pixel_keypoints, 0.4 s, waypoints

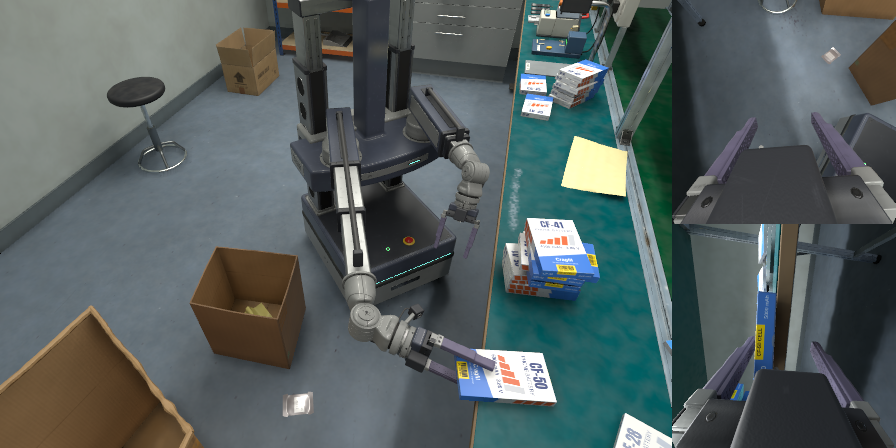R 271 285 781, 90 35 -26, -6 69 72, 80. L 349 76 1253, -21 93 30, -87 -32 38, 80. Camera 1490, -4 -72 -69

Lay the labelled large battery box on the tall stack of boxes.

R574664506639683491630722488 L625480500
